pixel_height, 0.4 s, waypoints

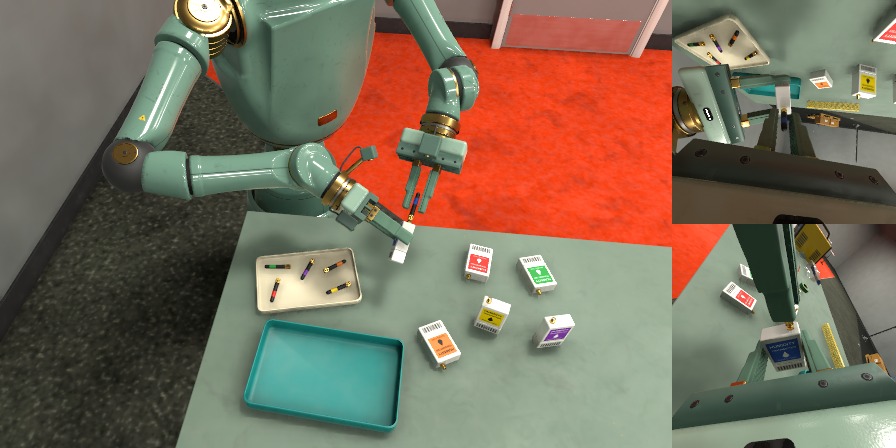R 122 673 557, 81 37 -45, 2 -79 -62, 44. L 141 627 593, -30 59 -75, 92 -3 -40, 17. Camera 791, 1 75 66, 100 -1 0

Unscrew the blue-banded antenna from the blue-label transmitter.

R402236118500500500490 L414203164469559426500
